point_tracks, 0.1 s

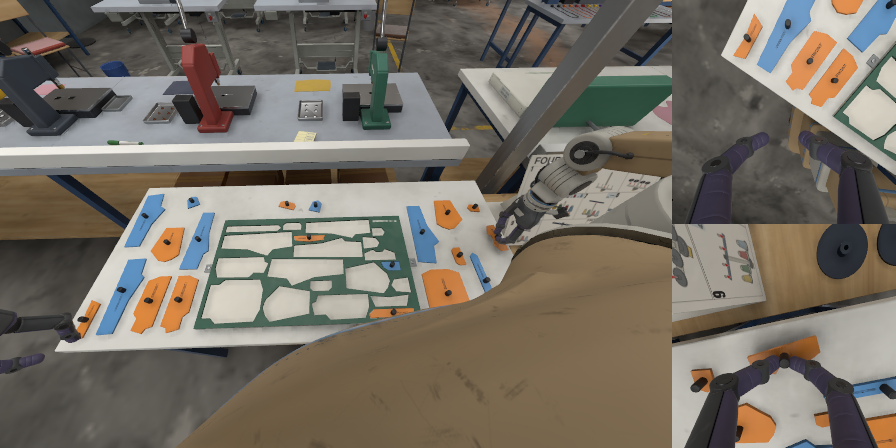R 486 31 668, 0 56 83, -22 81 -54, 7, tips 0 -12 145, 0 12 146. L -469 203 369, 0 56 83, 78 -52 35, 33, tips 0 25 146, 0 -25 147. Base. Head -28 56. Camera 604, 0 -56 -83
0: (526.5, 209.1, 0.569)
1: (497.1, 229.7, 0.676)
2: (498.8, 237.4, 0.661)
3: (0.000, -0.012, 0.145)
4: (0.000, 0.012, 0.146)
10: (-54.6, 336.7, 0.269)
11: (69.8, 335.2, 0.378)
12: (30.2, 358.3, 0.360)
13: (0.000, 0.025, 0.146)
14: (0.000, -0.025, 0.147)
base: (0.000, 0.000, 0.000)
head: (-0.487, 0.978)

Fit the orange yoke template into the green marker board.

0: (532.5, 201.8, 0.542)
1: (501.4, 225.6, 0.648)
2: (502.4, 231.3, 0.637)
3: (0.000, -0.002, 0.141)
4: (0.000, -0.003, 0.140)
10: (-55.0, 337.0, 0.269)
11: (69.6, 335.4, 0.378)
12: (30.0, 358.4, 0.360)
